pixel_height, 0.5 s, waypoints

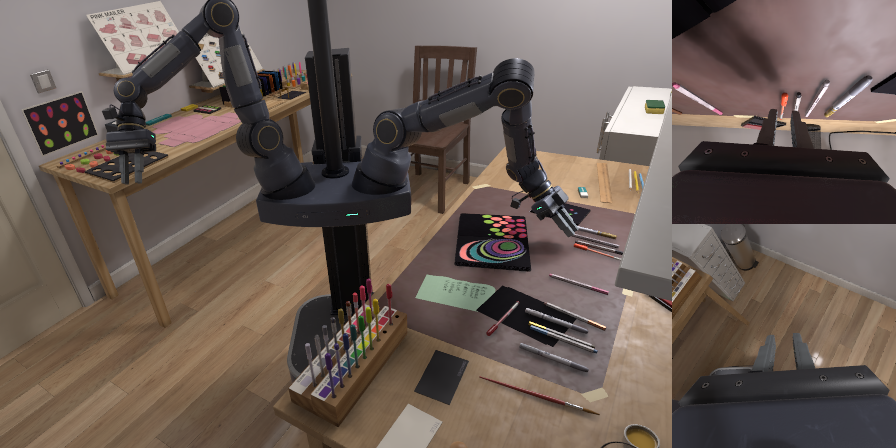R -567 473 1095, -2 80 -61, -100 0 4, 24. L 592 769 1144, 52 71 -48, 67 0 74, 19. Base. Camera 820, -5 51 86, 100 10 0

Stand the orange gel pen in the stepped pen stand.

R131178348500500500500 L578240023501501499495 B500500500
